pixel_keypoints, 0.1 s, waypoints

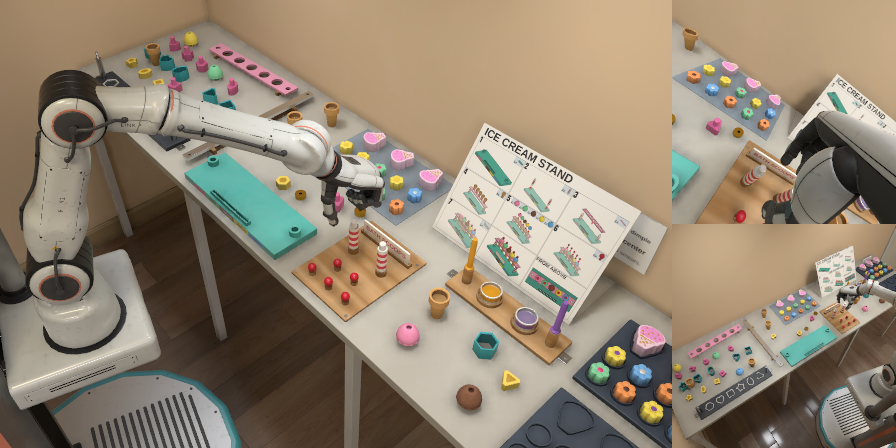R 28 -31 1485, -1 72 70, 77 -44 46, 39, tips 22 24 177, 22 106 178, 9 62 105, -14 57 94, -30 56 85. Base. Camera 1204, 0 -71 -70

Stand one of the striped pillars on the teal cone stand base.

R518415526509480527525465524t500500500i499501500m501500500r500501500l500500500
